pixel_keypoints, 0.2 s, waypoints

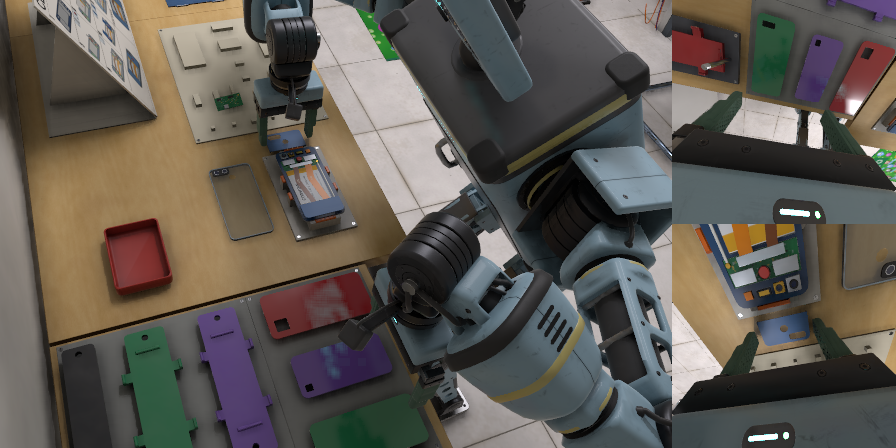R -92 -166 1189, -10 60 79, -93 22 -29, 77. L 76 161 794, -9 61 79, -35 -76 55, 110. Base. Camera 867, 9 -61 -79

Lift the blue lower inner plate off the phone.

R456284473479354476427369475 L579619500 B499500500
